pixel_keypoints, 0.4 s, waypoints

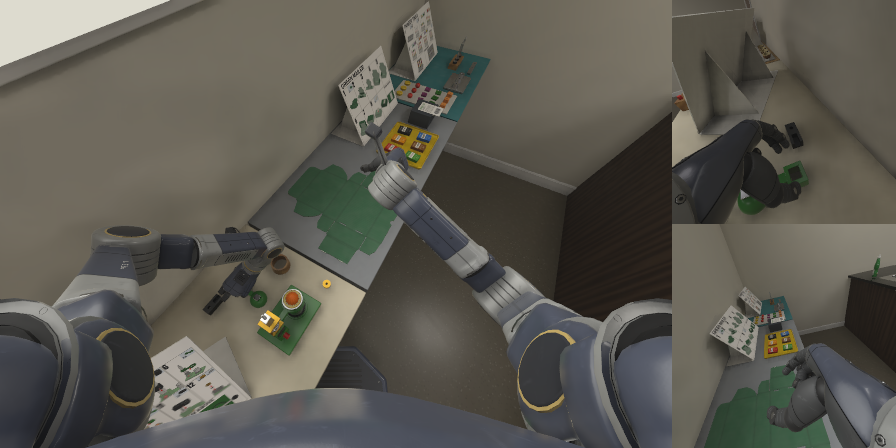R 104 -167 674, -42 -14 90, 82 -49 31, 34, tips 15 13 124, 15 80 125, 6 43 74, -10 41 65, -21 39 59. L -326 189 799, -36 30 88, 51 -73 46, 51, tips 15 -14 124, 24 -80 125, 6 -80 125, -10 -41 66, -22 -39 60. Base. Head 0 58. Camera 847, 0 -53 -85

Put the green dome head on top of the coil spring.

R566401500530412502543402498t500500500i500500500m500500500r500500500l500500500 L405587555411577549395607546t500500500i500500500m500500500r500500500l501500500 B500500500
